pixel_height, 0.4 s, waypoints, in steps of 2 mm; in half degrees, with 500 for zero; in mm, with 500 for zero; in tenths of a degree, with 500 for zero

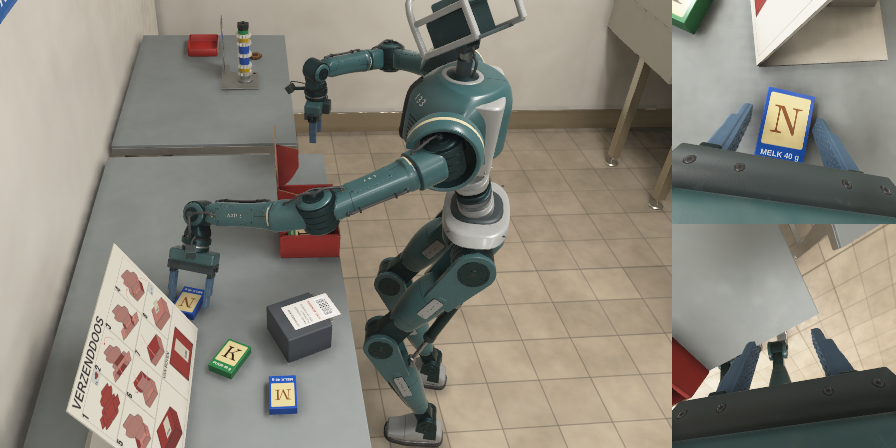R -16 1071 1839, 2 100 1, 18 -1 98, 65. L -300 1159 1184, -11 86 -49, -97 0 22, 75. Base. Camera 1985, 3 61 79, 100 -4 0

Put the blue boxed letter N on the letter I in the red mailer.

R315132457 L188300411500500500497 B500500500
